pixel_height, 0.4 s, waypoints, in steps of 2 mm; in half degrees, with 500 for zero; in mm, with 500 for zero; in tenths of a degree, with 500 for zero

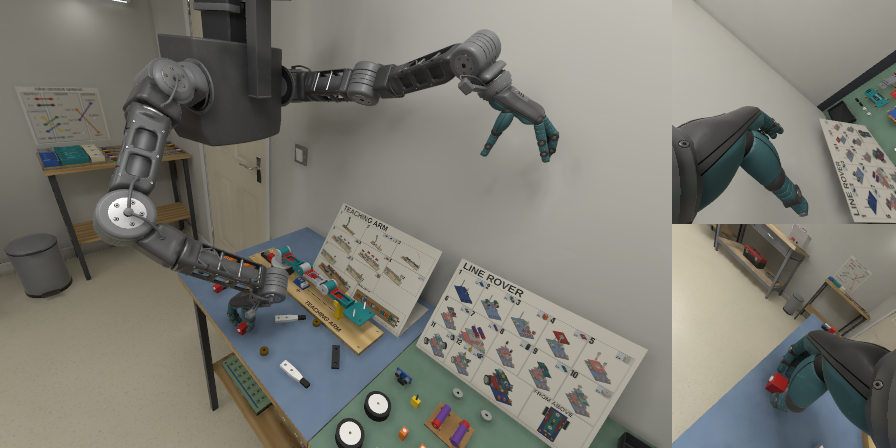R -207 711 652, 0 100 1, -86 -1 52, 33, tips 15 23 124, 23 71 126, 7 71 125, -10 40 66. L 406 139 658, 25 96 14, -84 14 52, 96, tips 15 12 123, 21 -106 124, 4 -106 125, -13 -107 122. Base. Camera 1591, 5 47 88, 100 -10 0

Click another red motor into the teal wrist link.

R242323440500500500484t500508500i500489500m500492501r500500499 Lt500500500i500500500m500500500
